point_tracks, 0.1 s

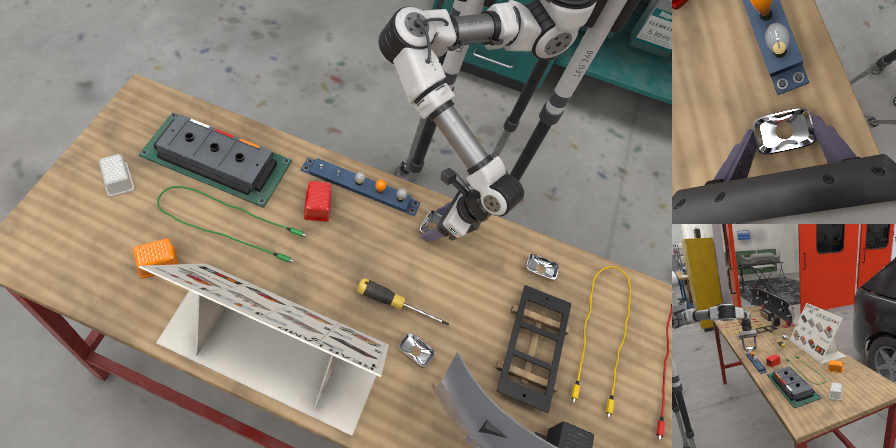R 226 0 1295, -43 25 87, 52 -72 47, 69. Base. Camera 1106, 8 -51 -86
0: (467.2, 208.8, 1.191)
1: (425.3, 237.3, 1.274)
2: (442.4, 209.4, 1.316)
base: (0.000, 0.000, 0.000)

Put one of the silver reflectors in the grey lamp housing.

0: (467.8, 206.4, 1.183)
1: (425.8, 234.8, 1.267)
2: (442.5, 207.7, 1.307)
